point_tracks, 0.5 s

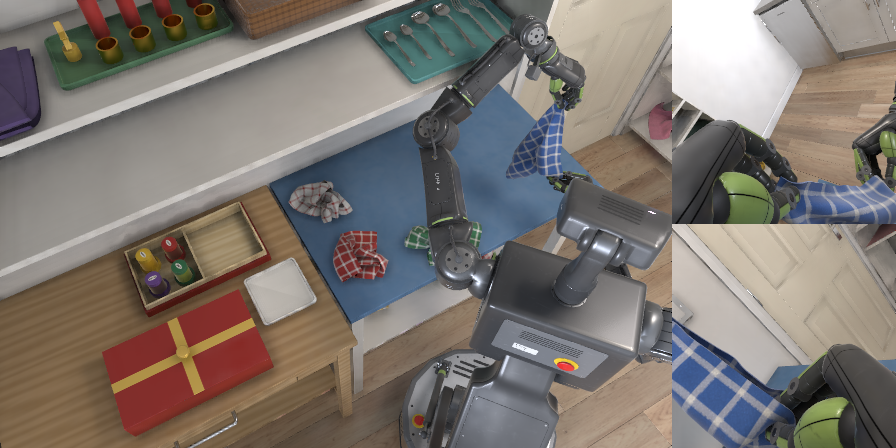R 586 -129 1486, -70 -45 55, 68 -64 35, 0, tips 15 39 125, 22 50 126, 4 48 125, -12 47 122, -28 49 109. L 549 -293 1349, 14 54 83, -96 -12 24, 0, tips 18 -49 122, 21 -63 125, 4 -46 125, -12 -51 121, -28 -53 110. Base. Camera 2206, -4 -54 -84
0: (595.8, 194.2, 1.421)
1: (550.8, 177.4, 1.483)
2: (554.9, 172.9, 1.490)
3: (0.015, 0.039, 0.125)
4: (0.022, 0.050, 0.126)
5: (0.004, 0.048, 0.125)
6: (-0.012, 0.047, 0.122)
7: (-0.028, 0.049, 0.109)
10: (570.5, 64.6, 1.250)
11: (555.5, 102.7, 1.352)
12: (564.2, 103.2, 1.347)
13: (0.018, -0.049, 0.122)
14: (0.021, -0.063, 0.125)
15: (0.004, -0.046, 0.125)
16: (-0.012, -0.051, 0.121)
17: (-0.028, -0.053, 0.110)
base: (0.000, 0.000, 0.000)

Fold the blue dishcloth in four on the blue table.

0: (607.9, 183.6, 1.367)
1: (563.0, 175.6, 1.459)
2: (567.6, 170.8, 1.464)
3: (0.017, 0.054, 0.120)
4: (0.020, 0.040, 0.122)
5: (0.005, 0.046, 0.124)
6: (-0.012, 0.048, 0.122)
7: (-0.028, 0.050, 0.109)
10: (560.0, 59.9, 1.280)
11: (550.4, 96.5, 1.382)
12: (558.9, 95.6, 1.378)
13: (0.016, -0.054, 0.120)
14: (0.021, -0.060, 0.124)
15: (0.004, -0.044, 0.123)
